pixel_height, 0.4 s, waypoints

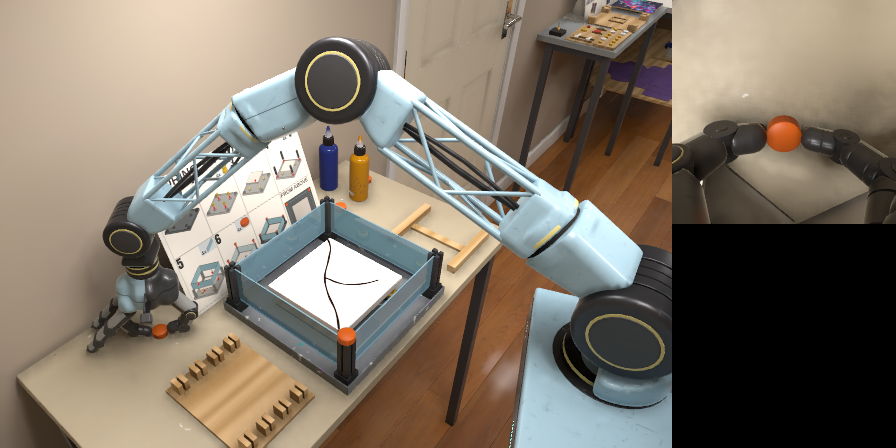R -363 892 770, -2 100 0, -98 -2 -18, 28, tips 0 -27 158, 30 125 157, 0 25 161, -30 125 157. Base. Camera 897, 0 62 78, 100 0 0

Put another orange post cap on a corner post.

R159331005500500500485t500502498i500490508m500497498r500492507 B500500500
